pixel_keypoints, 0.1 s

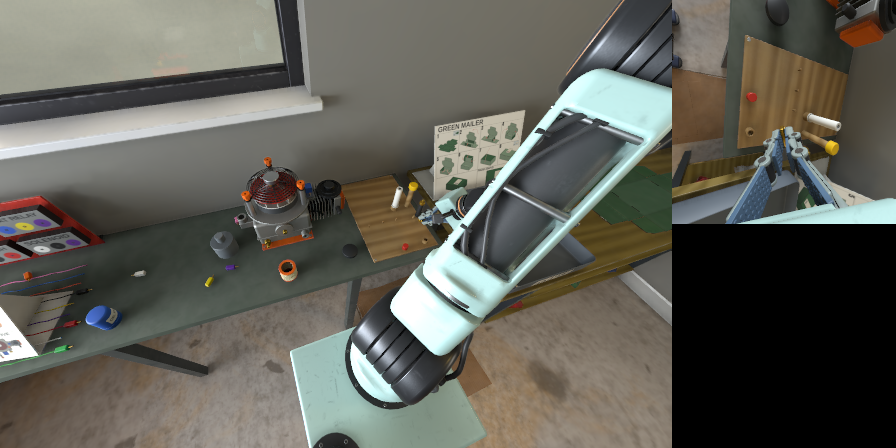R 296 -19 789, -20 13 97, -59 -81 -1, 6. Base. Camera 1539, 0 -61 -79

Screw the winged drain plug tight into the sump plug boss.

R613480500590493500587487500 B500504500
